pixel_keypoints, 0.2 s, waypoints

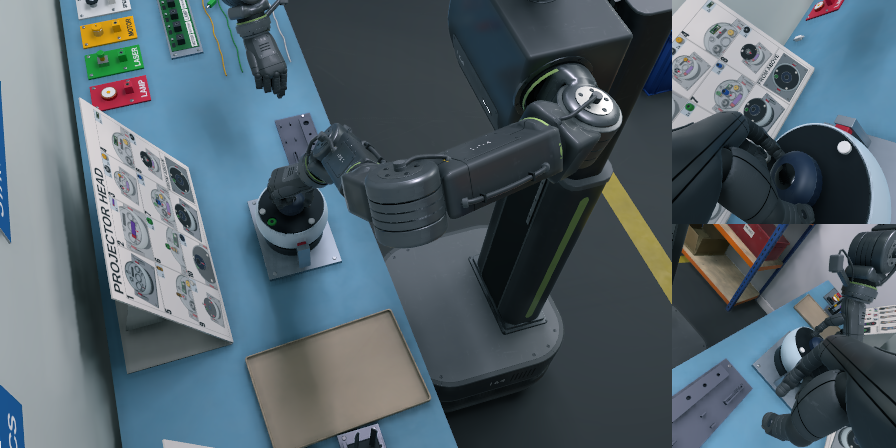R -117 -265 1415, 0 55 83, 45 74 -49, 9, tips 12 24 104, 12 55 106, 5 37 62, -8 34 55, -18 33 50. L -83 -44 1339, 1 56 83, 99 13 -10, 30, tips 12 -10 104, 11 -69 105, 5 -37 56, -8 -33 51, -18 -33 46. Base. Camera 1202, 0 -55 -83

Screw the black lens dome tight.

R435226500438290499442302501t500500500i500500500m500500500r500500499l500500500 L451402500463473496446454504t500501500i501500500m500500502r500500502l500500502 B500500500
